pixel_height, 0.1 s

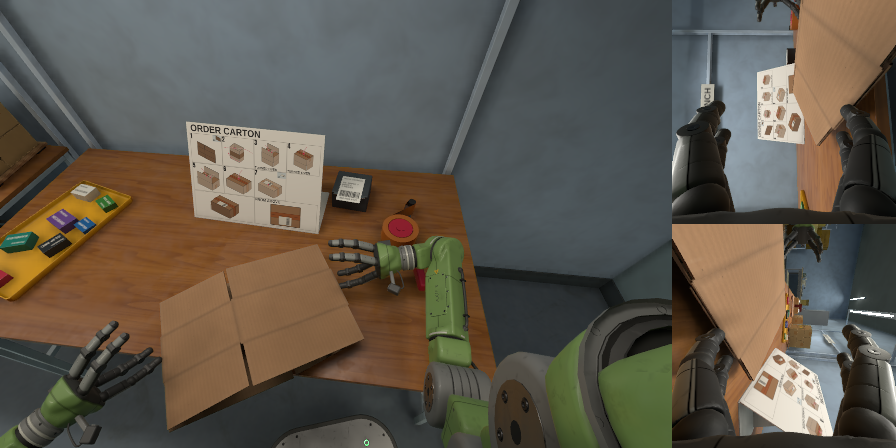R 7 608 373, -99 14 -5, -14 -99 -5, 126, tips 18 -74 146, 18 74 147, -18 74 147, -18 -73 146. L -406 608 182, 59 4 81, -4 100 -2, 126, tips 17 72 147, 18 -74 147, -18 -74 147, -18 74 146. Base. Camera 727, 0 77 64, 100 0 0

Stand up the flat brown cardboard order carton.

R337264126498501506487t502512504i500500500m500500500r500500500 L136344125502499496488t503491503r500500500 B500500500
